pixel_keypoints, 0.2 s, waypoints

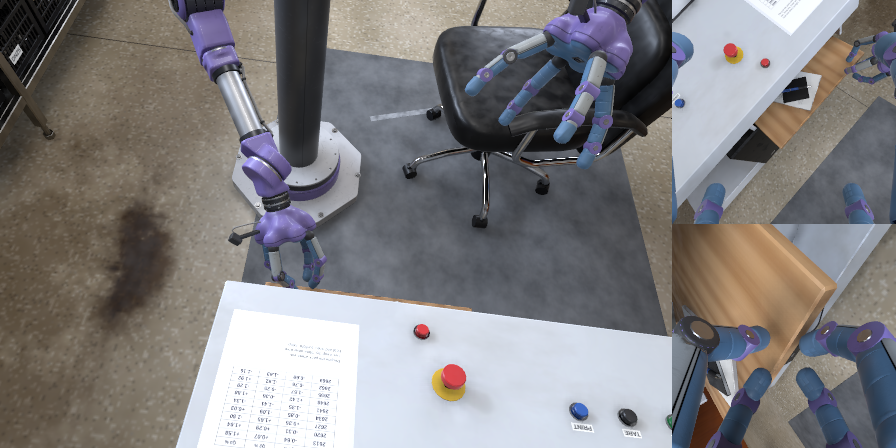R -83 131 1054, 24 92 30, 41 -37 83, 42, tips 0 -31 179, 28 4 177, 0 31 179, -31 0 179. L 308 -159 725, -51 82 27, -86 -49 -16, 195, tips 0 110 179, 110 0 179, 0 -110 179, -110 0 179. Camera 999, 8 -48 -87

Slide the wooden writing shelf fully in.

R449511500456595491473571506t500488500i520486503m500513500r488500500 L743246500
